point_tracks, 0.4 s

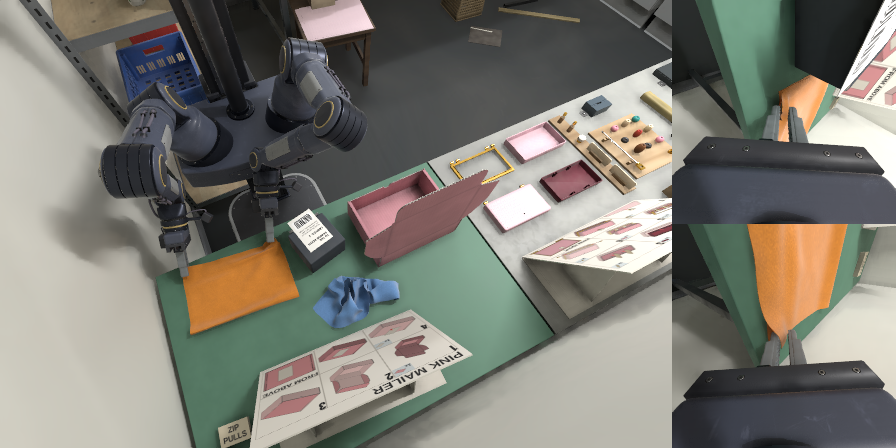R -426 133 966, 10 97 22, 26 19 -95, 12. L -193 39 1003, 2 98 21, 26 20 -94, 12. Base. Camera 1754, -3 -45 -89
0: (175.3, 228.9, 0.940)
1: (184.9, 268.3, 0.981)
2: (183.1, 271.8, 0.951)
10: (266.4, 195.5, 0.978)
11: (269.4, 237.5, 0.988)
12: (268.6, 234.9, 1.018)
base: (0.000, 0.000, 0.000)

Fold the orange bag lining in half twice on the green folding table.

0: (169.9, 223.0, 0.891)
1: (180.5, 262.3, 0.944)
2: (179.4, 265.6, 0.926)
10: (259.8, 189.4, 0.927)
11: (264.2, 231.8, 0.961)
12: (263.6, 229.2, 0.979)
